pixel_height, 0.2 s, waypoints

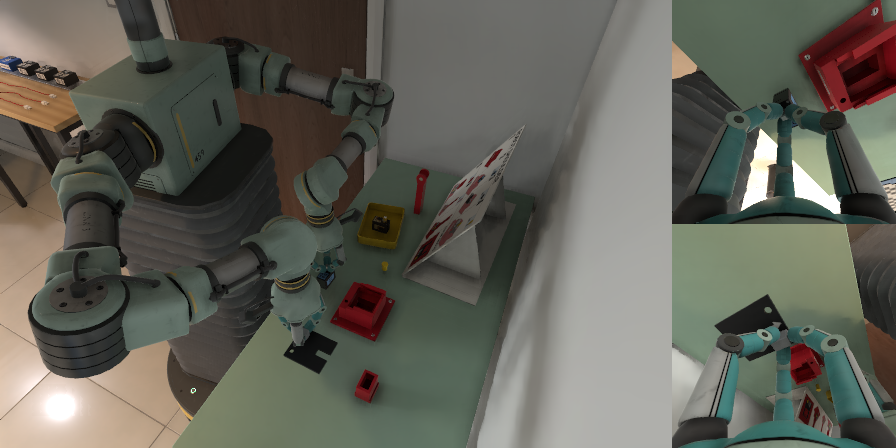R -88 701 448, 0 100 0, -5 0 100, 13, tips 0 -14 146, 12 7 147, -14 7 146. L -45 770 670, 4 100 -1, 86 -4 -51, 5, tips 0 10 146, 10 -5 147, -9 -4 147. Base. Camera 860, -2 69 73, 100 3 0

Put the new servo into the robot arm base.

R300329159500500500487t499507497i498498499m506494496 L340265114499551495495t500492497i489505493m513506493 B500500500
